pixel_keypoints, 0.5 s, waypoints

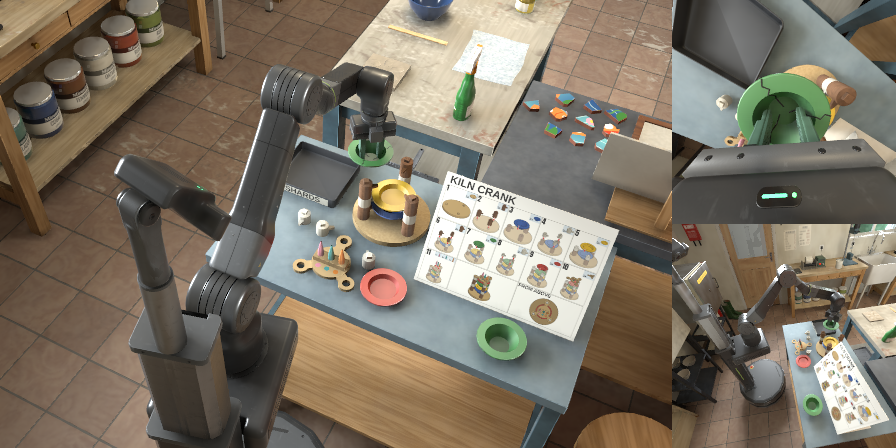R 91 -186 1954, -3 67 74, 98 -12 15, 34. Base. Camera 1531, 3 -66 -75

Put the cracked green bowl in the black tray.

R500345547488396544510393545 B500500500
